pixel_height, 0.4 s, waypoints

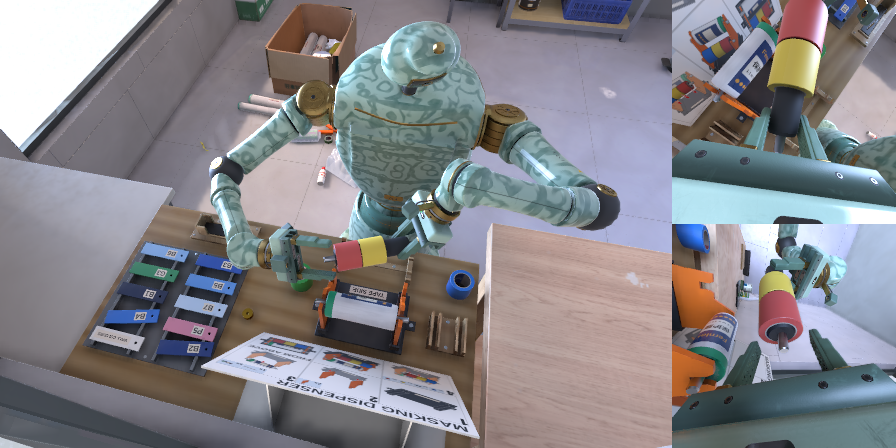R -41 745 423, 93 -24 -26, -9 -87 48, 68. L 117 747 457, -49 87 -10, -20 0 98, 36. Base. Camera 956, -3 82 57, 100 3 0

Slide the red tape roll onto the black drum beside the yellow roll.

R326259210500500500460 L400244209500500501490 B500500500
